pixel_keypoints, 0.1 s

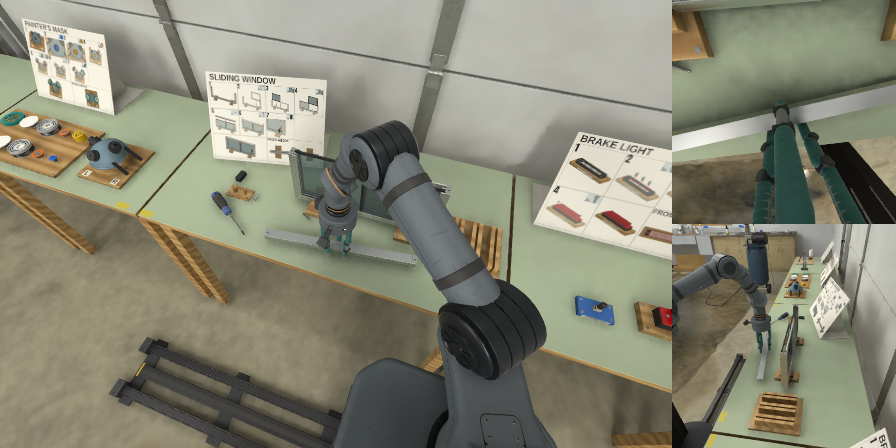R 4 69 981, -1 56 83, 95 -25 18, 44. Base. Camera 879, 0 -57 -82

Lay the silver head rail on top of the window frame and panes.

R506484460495524465513516463 B500500500
